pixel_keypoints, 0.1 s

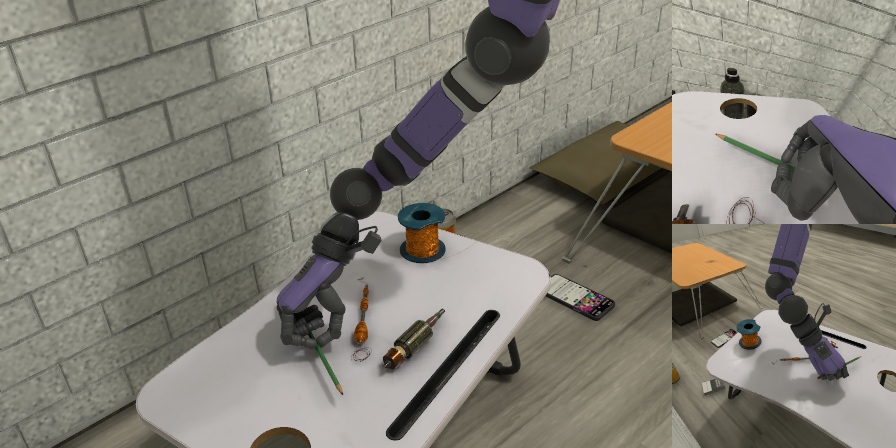R -28 184 1037, 22 96 18, -94 26 -24, 0, tips 18 38 104, 20 53 103, 7 33 80, -8 30 73, -17 31 65. Base. Camera 997, -10 -83 -54

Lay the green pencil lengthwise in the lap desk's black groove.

R469551490491668488478673490t500502499i500498499m500500499r500500497l500500499 B500500500
